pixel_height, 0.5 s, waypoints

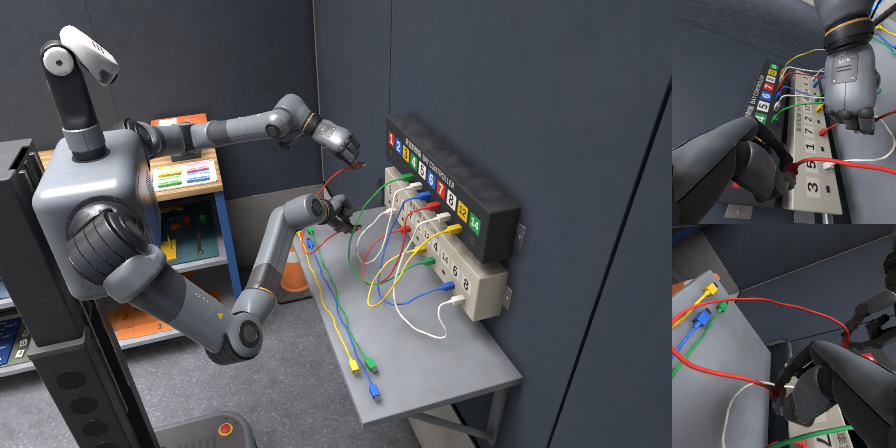R 10 747 1124, 59 79 17, 6 -25 97, 2, tips 16 33 123, 25 59 125, 6 45 64, -13 42 57. L 24 606 1229, 56 80 22, -64 25 72, 2, tips 17 -34 123, 25 -60 124, 6 -45 64, -14 -42 57. Base. Camera 870, -2 55 84, 100 4 0

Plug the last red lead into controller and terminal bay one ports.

R382219122501500500498t504514495i499486494m500500500r500499500 L371151285499514499498t504487496i499512495m500500500r500500500 B501500500
